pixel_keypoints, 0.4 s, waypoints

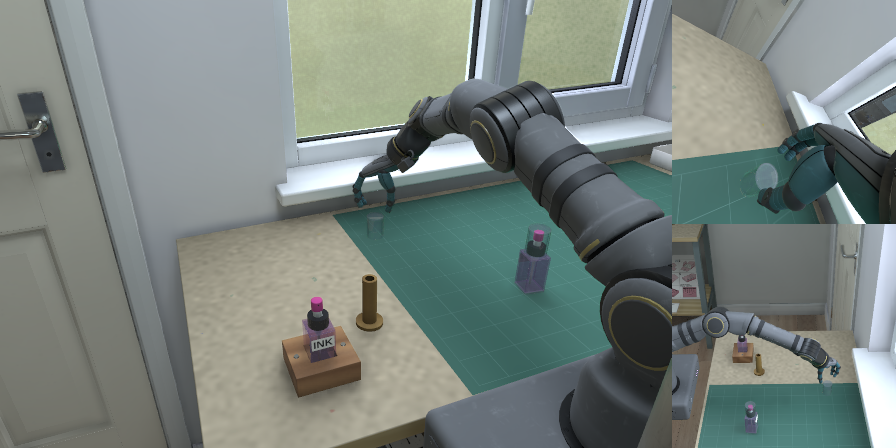R 80 -40 1018, 3 89 46, -84 -22 49, 48, tips 13 9 104, 20 69 105, 5 70 105. Base. Camera 518, -3 -88 -47

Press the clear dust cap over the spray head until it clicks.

R538386503552473503523463503t500500500i500500500m500500500 B500500500
